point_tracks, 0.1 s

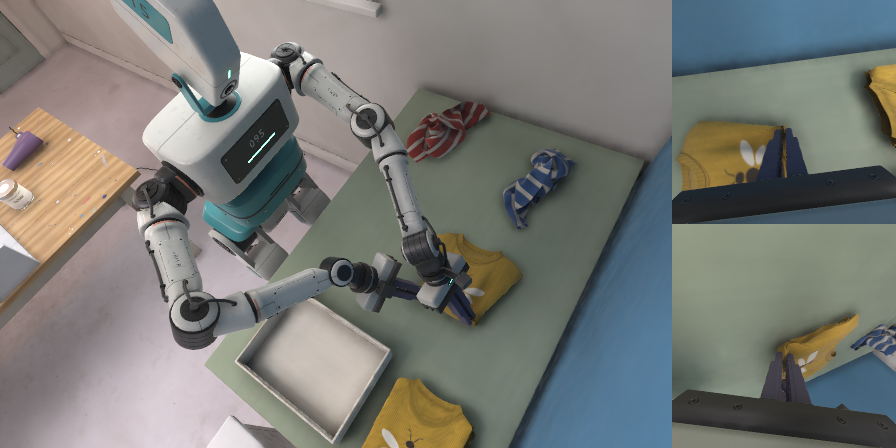R 215 174 993, 83 27 48, 40 -90 -17, 7. L 311 220 943, 54 66 52, -59 74 -33, 7. Base. Camera 1004, -20 -49 -85
0: (384.2, 283.2, 0.935)
1: (418.9, 297.6, 0.995)
2: (423.6, 288.1, 0.991)
10: (446.1, 286.3, 0.881)
11: (463.6, 320.5, 0.938)
12: (469.1, 311.0, 0.947)
base: (0.000, 0.000, 0.000)

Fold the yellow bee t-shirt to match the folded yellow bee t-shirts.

0: (384.3, 283.1, 0.934)
1: (417.7, 300.1, 0.996)
2: (425.0, 285.3, 0.989)
10: (446.1, 286.4, 0.882)
11: (461.9, 323.2, 0.936)
12: (470.5, 308.6, 0.951)
